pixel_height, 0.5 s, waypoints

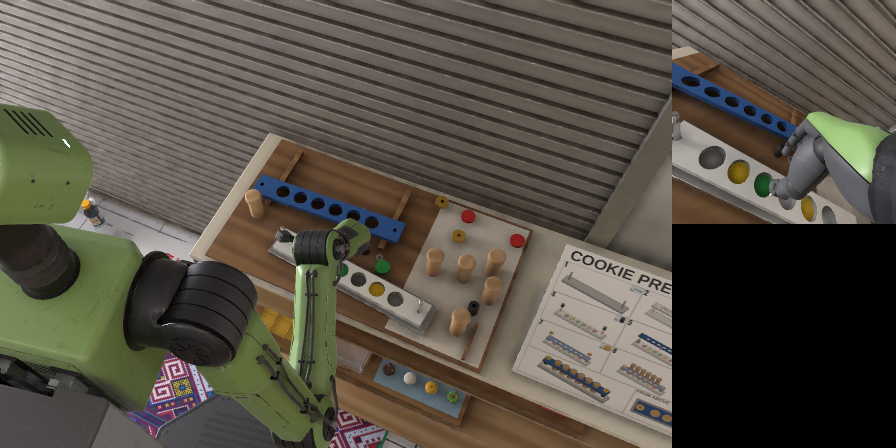R -27 1130 622, -1 100 1, 57 0 82, 25, tips 15 19 125, 15 74 125, 6 44 74, -10 40 66. Base. Camera 1210, -4 85 52, 100 4 0

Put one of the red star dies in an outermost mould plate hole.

R426214059504547501501t500500500i500500500m500500500r500500500 B500500500
